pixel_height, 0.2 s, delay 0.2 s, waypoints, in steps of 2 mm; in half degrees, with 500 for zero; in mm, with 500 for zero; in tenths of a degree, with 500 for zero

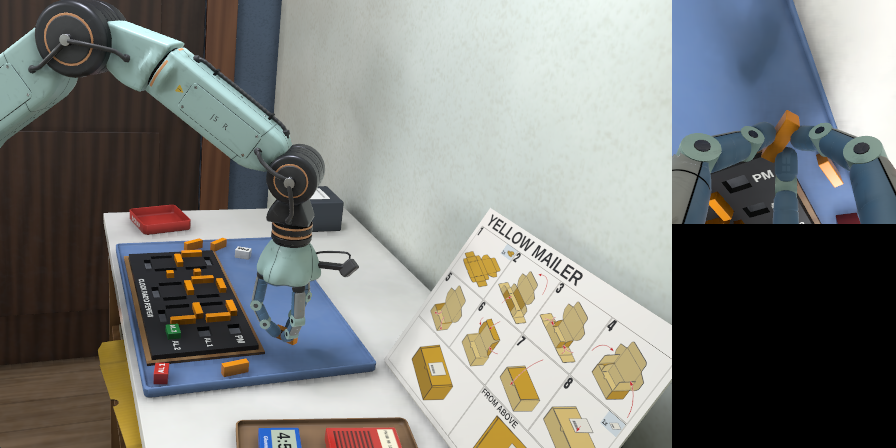R -25 546 972, 1 100 1, -55 1 -84, 12, tips 0 -16 147, 11 8 145, -10 8 146. Base. Camera 1463, 4 35 94, 99 -10 0

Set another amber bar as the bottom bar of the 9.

R223304463503534498488t500506497i498497499m502497499 B500501500
